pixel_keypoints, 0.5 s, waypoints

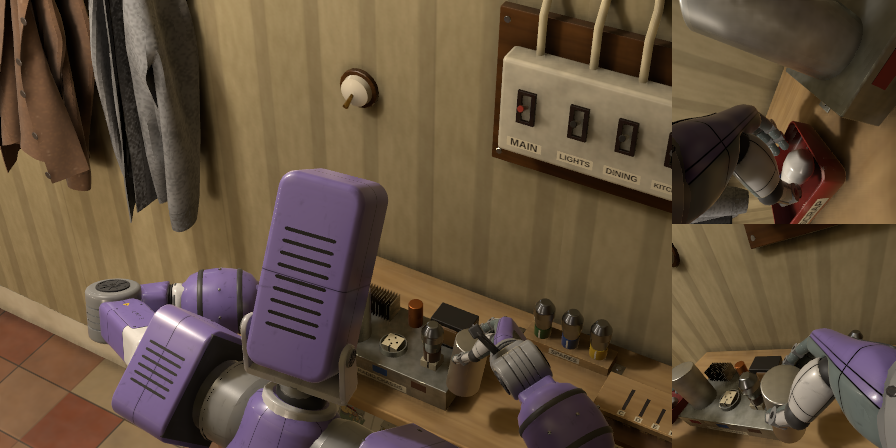R 224 204 1865, -54 29 79, 60 -53 60, 50, tips 15 14 124, 21 77 125, 4 79 125, -13 75 121. L -89 166 2143, -39 43 82, -60 56 -58, 49, tips 15 -15 124, 21 -79 126, 4 -79 125, -13 -79 122. Base. Camera 2335, -4 -77 -64

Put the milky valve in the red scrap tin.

R680658500624696502641667497t502535491i499480496m501488497r501496499 L475563485441619485465585487t500502500i500497500m500497500r500497500 B500500500
